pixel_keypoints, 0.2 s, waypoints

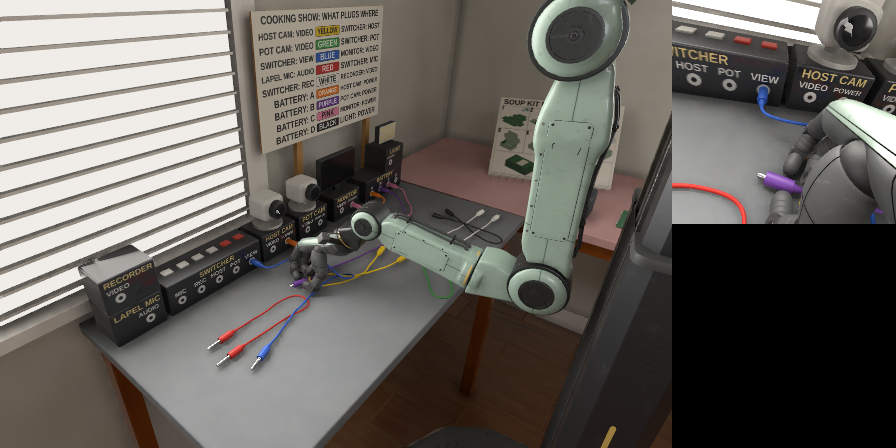R -85 149 1046, -34 91 25, -55 -40 73, 10, tips 22 36 128, 23 77 131, 8 52 89, -14 48 79. Base. Camera 635, 1 -88 -48

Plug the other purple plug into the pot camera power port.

R480525500466593503462587498t500501501i500498500m500500500r500500500 B500500500
